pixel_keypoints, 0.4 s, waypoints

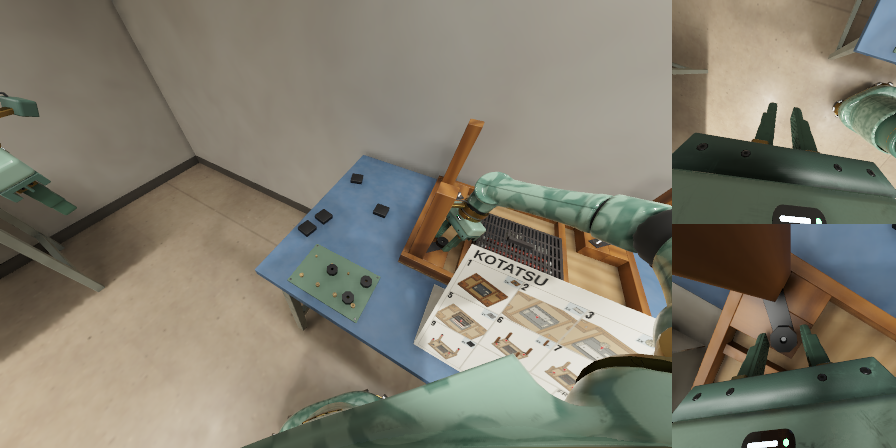R 333 53 699, -26 66 71, -19 -75 63, 45. L -493 -37 398, -10 48 87, 87 47 -16, 21. Base. Head -15 50. Camera 639, 0 -64 -77

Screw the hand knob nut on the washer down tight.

R627480513608528521602520480 L140391500231475500216460500 B500500500
